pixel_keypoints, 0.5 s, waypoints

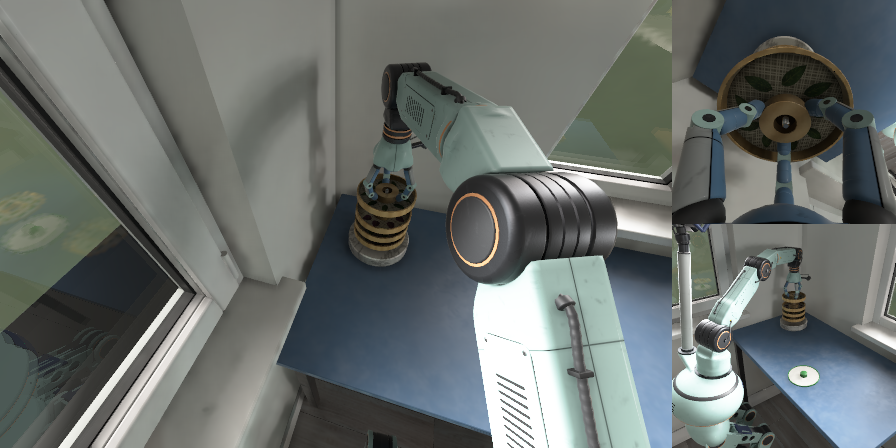R 127 -84 672, 0 67 74, -9 74 -67, 51, tips 0 -33 146, 30 17 146, -28 17 146. Base. Camera 1437, 0 -66 -75

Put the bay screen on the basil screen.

R556395517547444507549466522t500526489i469481483m532482483 B500500500
